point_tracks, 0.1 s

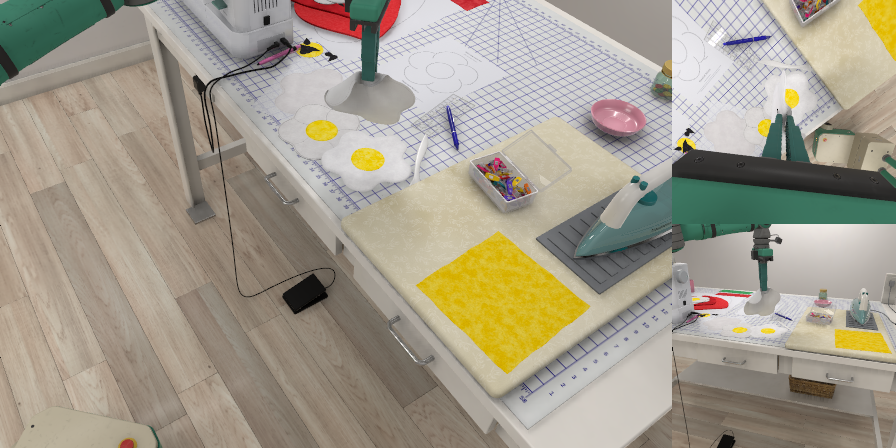R 63 -288 1145, 1 67 74, -27 72 -65, 7. Camera 1763, 2 -67 -74
0: (370.6, 11.5, 1.056)
1: (370.1, 66.6, 1.154)
2: (366.8, 74.6, 1.136)

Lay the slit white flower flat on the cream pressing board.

0: (394.0, 22.2, 1.032)
1: (390.9, 77.4, 1.130)
2: (390.0, 85.4, 1.113)
